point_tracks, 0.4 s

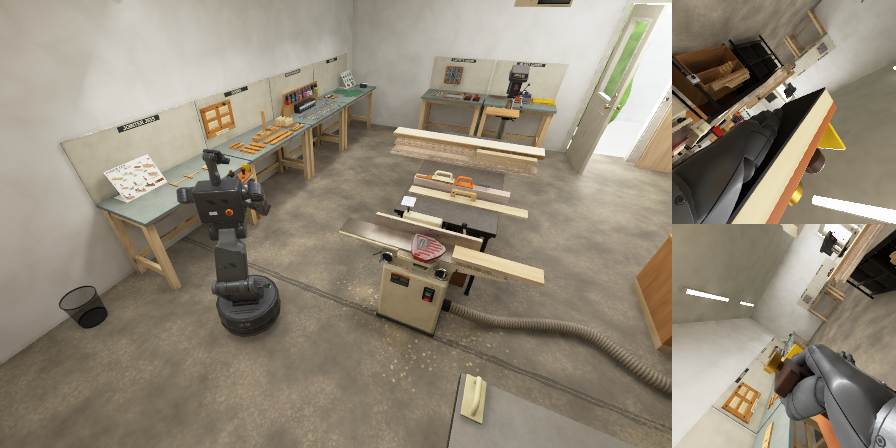R -855 -409 2462, -55 -62 57, 84 -38 39, 0, tips 17 48 116, 21 53 124, 5 35 119, -11 42 118, -28 55 108. L -784 -415 2575, 39 -86 -34, -76 -10 -64, 29, tips 51 -105 74, 27 -143 97, 4 -153 102, -18 -145 98, -40 -122 85. Base. Camera 2289, -1 -80 -59
0: (234.4, 180.3, 2.395)
1: (227.8, 172.7, 2.459)
2: (230.2, 171.9, 2.466)
3: (0.017, 0.048, 0.116)
4: (0.021, 0.053, 0.124)
5: (0.005, 0.035, 0.119)
6: (-0.011, 0.042, 0.118)
7: (-0.028, 0.055, 0.108)
10: (237.9, 186.5, 2.616)
11: (239.2, 173.2, 2.560)
12: (244.7, 174.3, 2.591)
13: (0.051, -0.105, 0.074)
14: (0.027, -0.143, 0.097)
15: (0.004, -0.153, 0.102)
16: (-0.018, -0.145, 0.098)
17: (-0.040, -0.122, 0.085)
base: (0.000, 0.000, 0.000)

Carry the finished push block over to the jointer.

0: (234.1, 180.0, 2.393)
1: (227.5, 172.5, 2.458)
2: (229.9, 171.7, 2.466)
3: (0.022, 0.077, 0.098)
4: (0.019, 0.025, 0.109)
5: (0.005, 0.033, 0.118)
7: (-0.027, 0.055, 0.108)
10: (237.7, 186.2, 2.613)
11: (239.0, 172.9, 2.558)
12: (244.6, 174.1, 2.589)
13: (0.051, -0.104, 0.075)
14: (0.026, -0.144, 0.097)
17: (-0.039, -0.122, 0.086)
base: (-0.001, -0.003, -0.004)
